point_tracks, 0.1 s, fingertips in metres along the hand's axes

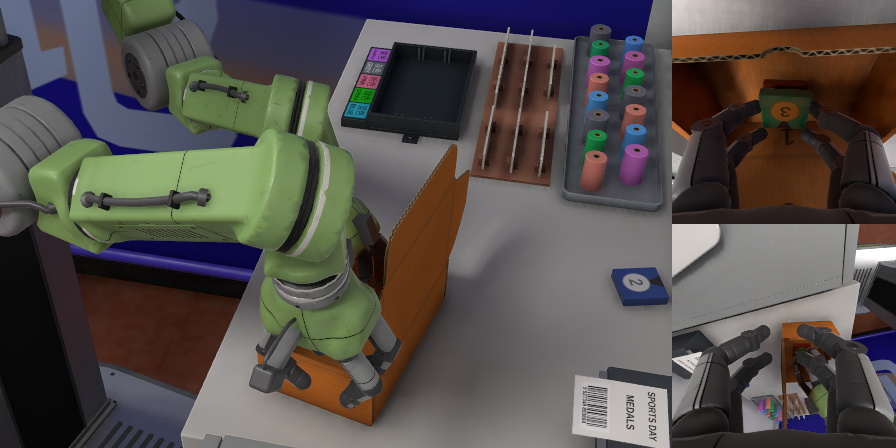R -2 130 838, 11 59 80, -89 -30 34, 29, tips 18 -23 147, 18 22 147, -18 23 147, -18 -23 147. L 35 103 1064, 30 83 47, 50 -55 66, 49, tips 18 33 146, 18 -31 146, -18 -28 146, -18 28 146. Base. Camera 805, -1 -77 -63
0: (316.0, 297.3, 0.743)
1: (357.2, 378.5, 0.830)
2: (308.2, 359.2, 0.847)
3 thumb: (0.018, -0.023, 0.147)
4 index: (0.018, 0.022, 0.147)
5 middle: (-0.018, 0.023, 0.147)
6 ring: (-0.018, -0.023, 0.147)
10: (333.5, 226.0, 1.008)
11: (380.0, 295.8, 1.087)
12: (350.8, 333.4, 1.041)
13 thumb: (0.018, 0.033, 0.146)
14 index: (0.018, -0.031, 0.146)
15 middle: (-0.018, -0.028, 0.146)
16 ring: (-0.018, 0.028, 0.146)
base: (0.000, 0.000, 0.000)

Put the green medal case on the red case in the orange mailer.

0: (316.1, 297.0, 0.743)
1: (357.4, 378.3, 0.830)
2: (308.0, 358.9, 0.847)
4 index: (0.018, 0.023, 0.147)
10: (334.2, 231.9, 1.016)
11: (377.5, 304.9, 1.089)
12: (354.3, 334.6, 1.053)
13 thumb: (0.018, 0.027, 0.145)
14 index: (0.018, -0.022, 0.144)
15 middle: (-0.018, -0.020, 0.144)
16 ring: (-0.018, 0.019, 0.144)
